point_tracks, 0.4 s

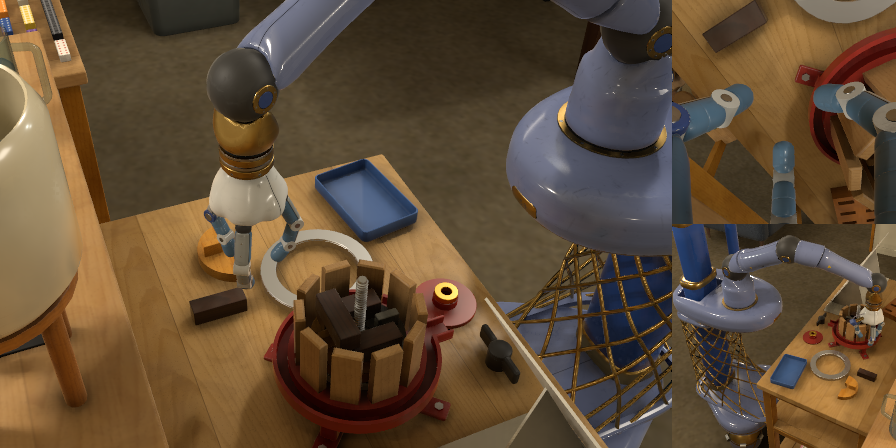R -104 43 968, -4 73 68, 82 41 -40, 50, tips 0 -33 147, 28 16 147, -29 16 146. Base. Camera 843, 3 -74 -68
0: (247.3, 183.1, 0.887)
1: (229.6, 245.8, 0.982)
2: (273.3, 270.1, 0.954)
3: (0.000, -0.033, 0.147)
4: (0.028, 0.016, 0.147)
5: (-0.029, 0.016, 0.146)
base: (0.000, 0.000, 0.000)

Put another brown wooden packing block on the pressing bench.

0: (310.1, 171.1, 0.807)
1: (278.4, 256.3, 0.884)
2: (340.0, 250.8, 0.893)
4: (0.028, 0.017, 0.146)
